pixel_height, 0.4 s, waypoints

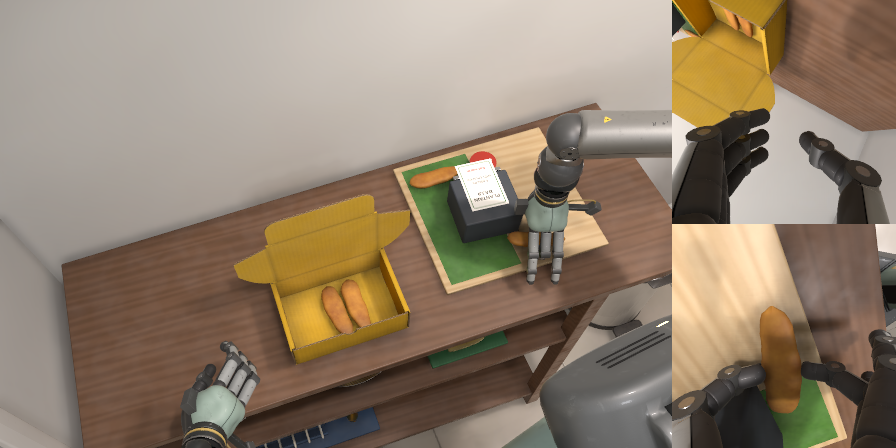R 328 1192 659, 0 100 -9, -1 -9 -100, 31, tips 0 -26 129, 23 88 140, 0 23 130, -23 87 140. L -242 1017 354, -3 50 87, -85 44 -28, 31, tips 0 25 145, 23 -23 146, 0 -23 146, -23 -23 146. Base. Camera 1226, -5 86 51, 100 6 0

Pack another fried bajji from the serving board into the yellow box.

R525233111511528499484t500506498i500493504m500491497r500492504 L221365210t500500500i500500500m500500500r500500500 B500500500
